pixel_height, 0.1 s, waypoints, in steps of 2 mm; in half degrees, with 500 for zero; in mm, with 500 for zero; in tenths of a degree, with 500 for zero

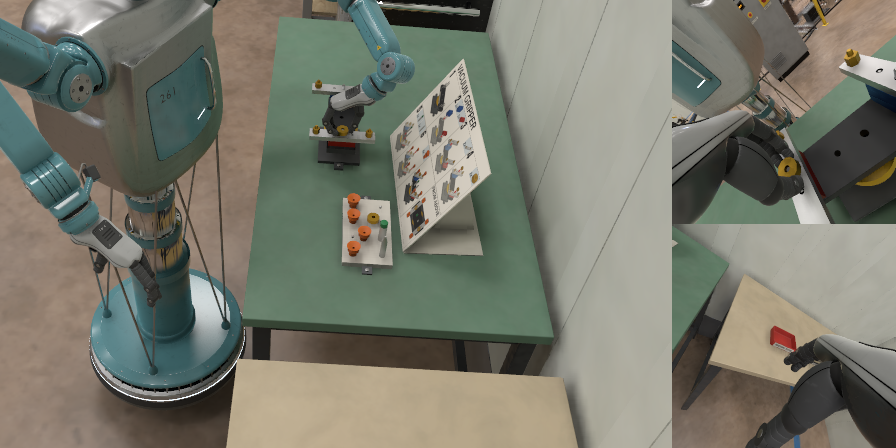R -274 1045 833, 0 100 0, 88 0 -47, 96, tips 15 -12 123, 21 106 124, 4 106 125. L 115 1219 1487, 0 100 -1, 100 0 4, 22, tips 16 -29 124, 21 -66 125, 4 -66 124. Base. Camera 2198, 6 72 69, 100 -8 0

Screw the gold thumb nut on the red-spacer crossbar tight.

R125280577500500500500 L342128489501561500485t500485496i499511497m500503499 B500500500
